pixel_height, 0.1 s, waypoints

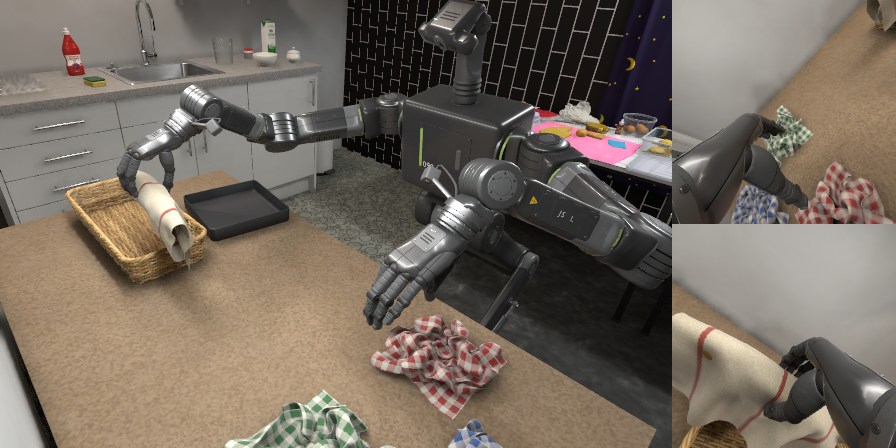R -394 411 836, -22 96 -19, -72 -29 -63, 50, tips 17 4 124, 21 69 125, 4 70 126, -13 68 122, -28 65 110. L 115 432 515, -7 100 -4, 88 8 47, 96, tips 15 12 123, 21 -101 126, 4 -106 125, -12 -107 122, -28 -105 102. Base. Camera 603, 2 50 87, 100 -4 0

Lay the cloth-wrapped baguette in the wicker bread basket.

R135185191500500500485t499523498i499490498m500494498r501497499l500500500 L400302171500500500500t500501500i500496498m500500500r500500500l500500500 B500499500
